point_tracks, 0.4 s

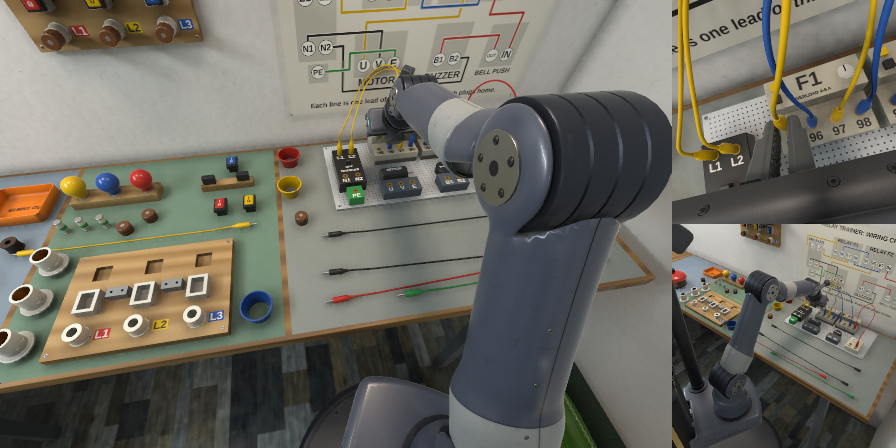R 113 -219 742, -9 -2 100, 99 -11 9, 10. Base. Head 20 52. Camera 545, 0 -61 -79
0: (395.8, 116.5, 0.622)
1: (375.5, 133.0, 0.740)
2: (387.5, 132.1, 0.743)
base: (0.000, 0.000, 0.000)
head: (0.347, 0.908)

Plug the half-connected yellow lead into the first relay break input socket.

0: (394.3, 122.4, 0.634)
1: (376.7, 137.2, 0.753)
2: (384.7, 136.6, 0.754)
